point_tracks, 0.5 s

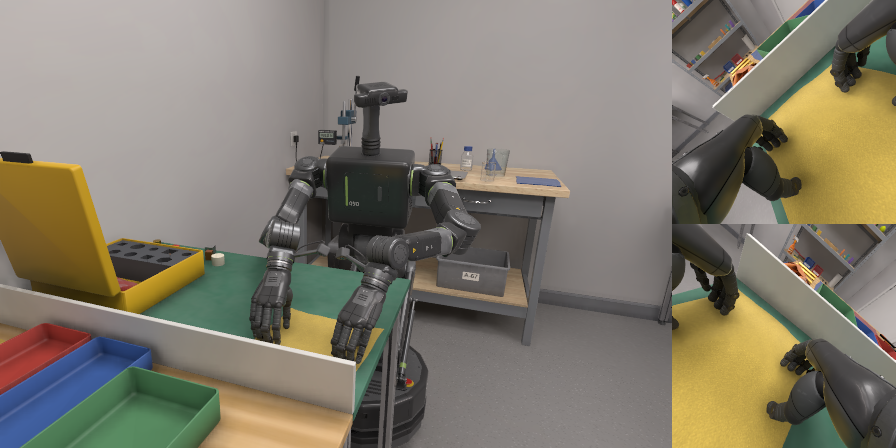R -125 243 959, 4 97 24, -23 24 -94, 58, tips 15 11 124, 21 83 126, 4 83 125, -12 83 122, -28 85 109. L 27 265 898, -10 95 29, 52 -20 83, 58, tips 15 -11 124, 21 -83 125, 4 -83 125, -12 -83 122, -27 -83 111. Base. Camera 1307, 2 -96 -29
0: (275.8, 280.7, 0.930)
1: (285.6, 322.2, 0.996)
2: (273.5, 338.8, 0.923)
3: (0.015, 0.011, 0.124)
4: (0.021, 0.083, 0.126)
5: (0.004, 0.083, 0.125)
6: (-0.012, 0.083, 0.122)
7: (-0.028, 0.085, 0.109)
10: (353.7, 296.5, 0.863)
11: (356.4, 339.5, 0.930)
12: (338.3, 355.8, 0.866)
13: (0.015, -0.011, 0.124)
14: (0.021, -0.083, 0.125)
15: (0.004, -0.083, 0.125)
16: (-0.012, -0.083, 0.122)
17: (-0.027, -0.083, 0.111)
base: (0.000, 0.000, 0.000)

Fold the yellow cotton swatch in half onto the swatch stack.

0: (274.8, 282.6, 0.928)
1: (283.5, 326.0, 0.985)
2: (273.6, 339.3, 0.926)
4: (0.021, 0.077, 0.125)
5: (0.004, 0.077, 0.125)
6: (-0.012, 0.076, 0.122)
7: (-0.028, 0.078, 0.109)
10: (352.8, 298.8, 0.861)
11: (353.4, 343.6, 0.921)
12: (339.0, 356.5, 0.869)
13: (0.015, -0.014, 0.124)
14: (0.021, -0.080, 0.125)
15: (0.004, -0.080, 0.125)
16: (-0.012, -0.076, 0.122)
17: (-0.028, -0.079, 0.109)
